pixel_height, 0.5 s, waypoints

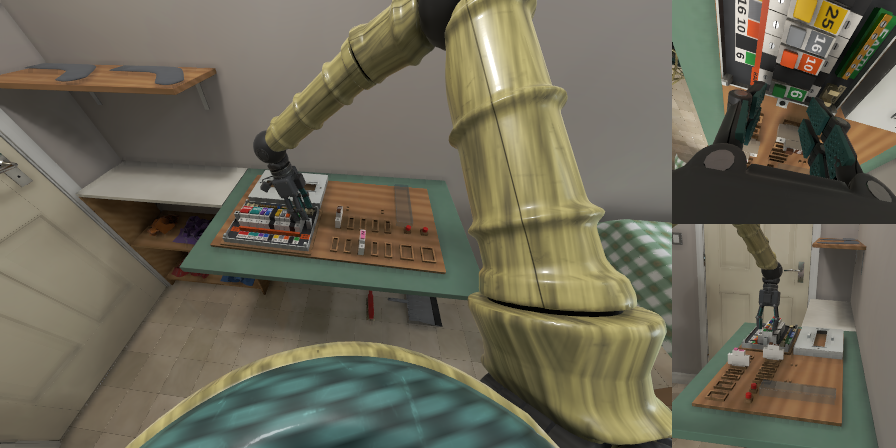R -115 514 564, 28 96 -4, 14 0 99, 52. Base. Head -12 46. Camera 628, 0 72 69, 100 0 0

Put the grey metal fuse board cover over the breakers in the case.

R292190129502500514470 B500500500
